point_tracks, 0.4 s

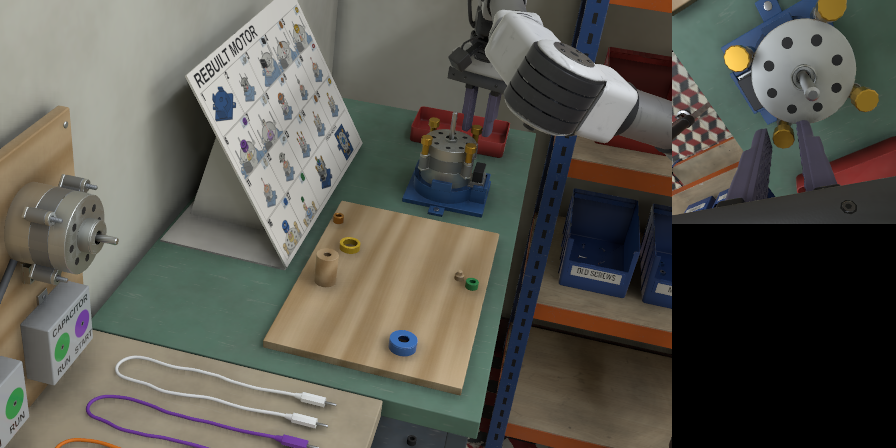R 228 -159 1479, -8 85 52, -87 -32 38, 23. Camera 737, 8 -85 -53
0: (489.3, 53.8, 1.417)
1: (489.3, 128.1, 1.471)
2: (464.2, 120.6, 1.487)

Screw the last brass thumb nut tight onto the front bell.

0: (489.1, 53.6, 1.416)
1: (487.7, 122.3, 1.488)
2: (465.4, 125.8, 1.470)
